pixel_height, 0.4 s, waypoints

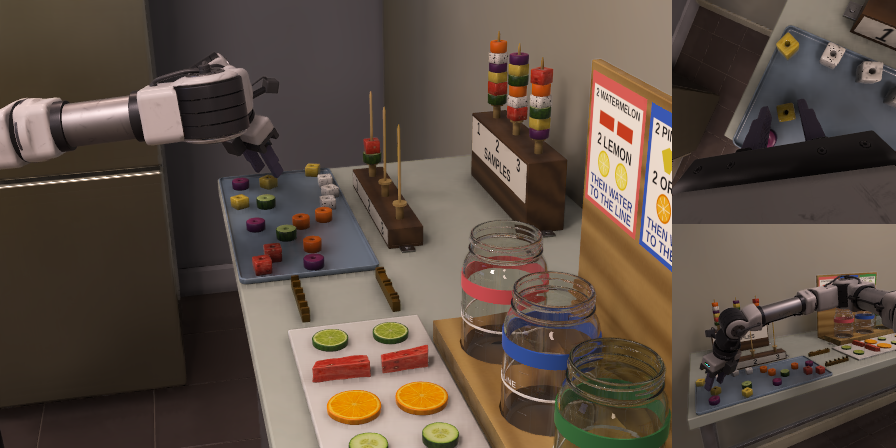R -148 600 1703, 33 86 38, 75 0 -66, 38. Base. Camera 643, -1 39 92, 100 4 0

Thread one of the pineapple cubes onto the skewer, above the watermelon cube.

R267176024500500500484 B500500500
